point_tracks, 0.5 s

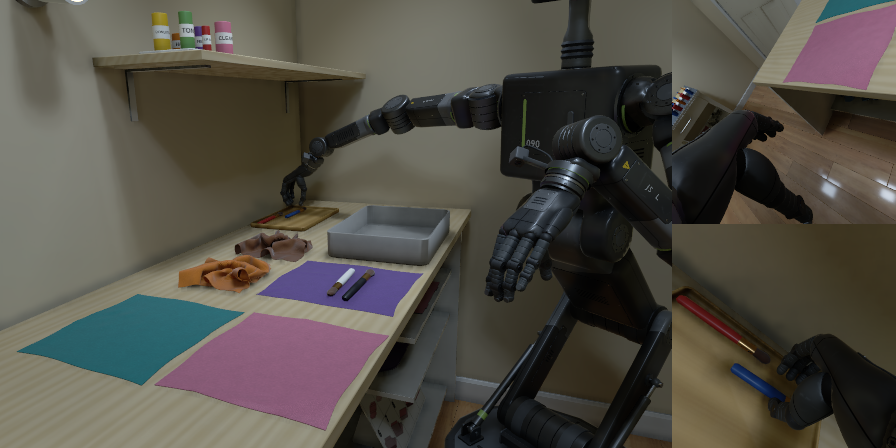R -148 -78 1761, 2 97 23, -94 -6 33, 32, tips 15 24 124, 21 70 125, 4 71 125, -12 71 122, -28 72 109. L 272 84 723, 2 97 24, 85 -14 51, 96, tips 15 12 123, 21 -106 124, 4 -106 125, -13 -107 122, -28 -104 102. Base. Camera 1191, -2 -97 -24
0: (292.3, 167.7, 1.733)
1: (300.2, 201.5, 1.752)
2: (287.1, 200.9, 1.769)
3: (0.015, 0.024, 0.124)
4: (0.021, 0.070, 0.125)
5: (0.004, 0.071, 0.125)
6: (-0.012, 0.071, 0.122)
7: (-0.028, 0.072, 0.109)
10: (525.7, 199.6, 0.694)
11: (545.0, 272.1, 0.752)
12: (492.9, 288.2, 0.693)
13: (0.015, 0.012, 0.123)
14: (0.021, -0.106, 0.124)
15: (0.004, -0.106, 0.125)
16: (-0.013, -0.107, 0.122)
17: (-0.028, -0.104, 0.102)
base: (0.000, 0.000, 0.000)

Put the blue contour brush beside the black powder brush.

0: (292.5, 170.4, 1.736)
1: (300.4, 204.1, 1.755)
2: (287.2, 203.4, 1.772)
10: (526.1, 199.5, 0.694)
11: (545.4, 272.0, 0.752)
12: (493.3, 288.0, 0.693)
